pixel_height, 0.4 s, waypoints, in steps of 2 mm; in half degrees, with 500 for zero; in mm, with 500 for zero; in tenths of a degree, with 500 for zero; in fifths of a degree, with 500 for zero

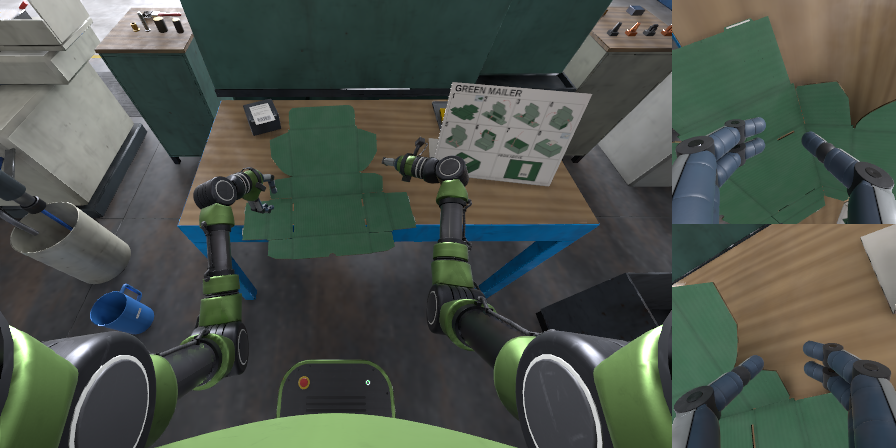R 198 677 648, -16 71 69, 95 31 -9, 40, tips 0 -29 146, 12 28 147, -12 28 147. L -208 705 535, 26 92 29, 31 -36 88, 36, tips 0 27 144, 12 -27 146, -12 -26 146. Base. Head 0 58. Camera 1597, 0 85 53, 100 0 0

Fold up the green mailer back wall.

R389168450417539554501t500500500i500501500m500501500 L265185443472491457504t500503501i500499501m500499501 B500500500 E500500
